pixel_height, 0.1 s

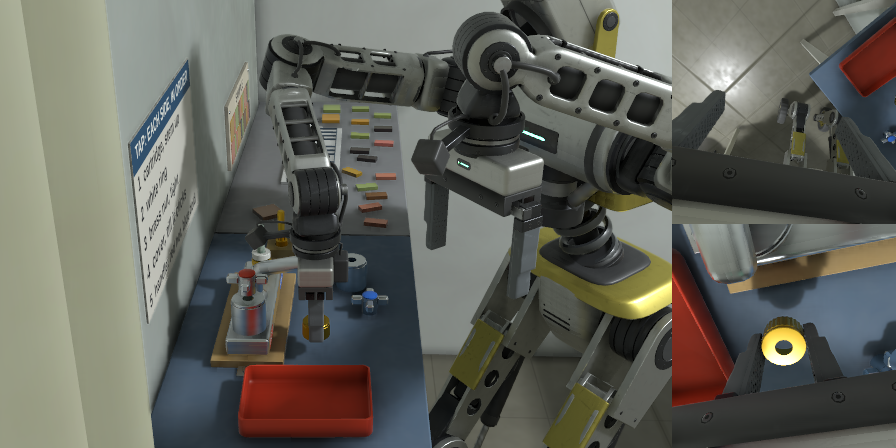R -27 681 1080, 0 100 0, -2 0 100, 38. L 139 411 773, 0 100 0, -56 0 83, 110. Base. Camera 728, 0 43 90, 100 0 0

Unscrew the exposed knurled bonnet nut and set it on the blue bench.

R316337023500504500462 L474258317 B500500500
